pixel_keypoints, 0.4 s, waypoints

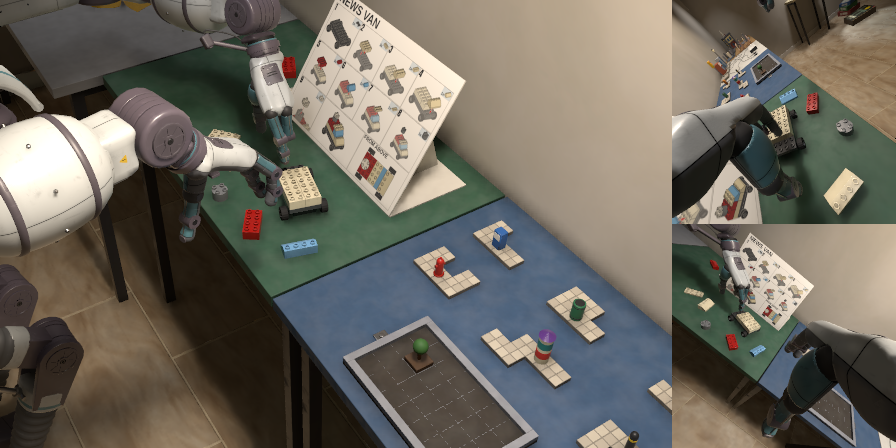R -166 -20 1290, -2 74 67, 75 -44 49, 119, tips 21 -14 152, 30 130 154, 6 130 155. L -127 -167 1690, -1 72 69, -46 -61 64, 60, tips 22 -3 153, 21 -113 155, 9 -55 93. Camera 1103, 2 -74 -67

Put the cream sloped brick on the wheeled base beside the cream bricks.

R385385500353509500427450500t500500500i500500500 L417295507424350510416389504t500500500i500500500m500500500
